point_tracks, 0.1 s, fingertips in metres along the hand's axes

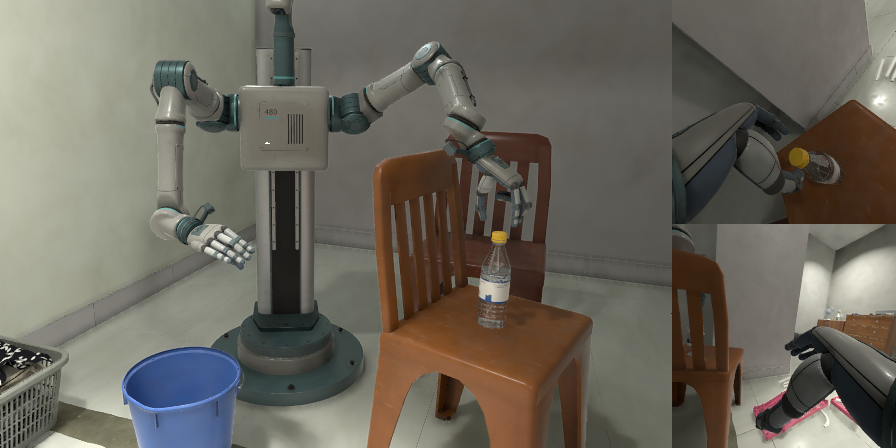R -207 78 1202, 74 67 6, 36 -31 -88, 93, tips 15 -10 122, 21 103 119, 4 105 123, -13 105 119, -28 101 98. L 356 -14 1159, -1 96 28, -80 -18 58, 56, tips 15 -12 122, 23 -83 123, 6 -83 123, -8 -31 78, -18 -33 71. Camera 960, 2 -97 -26
0: (202.5, 221.9, 1.194)
1: (237.9, 263.7, 1.252)
2: (248.1, 251.0, 1.152)
3 thumb: (0.015, -0.010, 0.122)
4 index: (0.021, 0.103, 0.119)
5 middle: (0.004, 0.105, 0.123)
6 ring: (-0.013, 0.105, 0.119)
7 little: (-0.028, 0.101, 0.098)
10: (504.4, 161.5, 1.125)
11: (482.1, 213.4, 1.181)
12: (516.3, 219.4, 1.137)
13 thumb: (0.015, -0.012, 0.122)
14 index: (0.023, -0.083, 0.123)
15 middle: (0.006, -0.083, 0.123)
16 ring: (-0.008, -0.031, 0.078)
17 little: (-0.018, -0.033, 0.071)

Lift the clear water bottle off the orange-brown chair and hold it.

0: (202.7, 227.1, 1.197)
1: (238.1, 268.5, 1.255)
2: (248.3, 256.3, 1.155)
10: (503.9, 167.1, 1.128)
11: (481.5, 218.6, 1.184)
12: (515.8, 224.9, 1.140)
15 middle: (0.007, -0.084, 0.123)
16 ring: (-0.009, -0.031, 0.078)
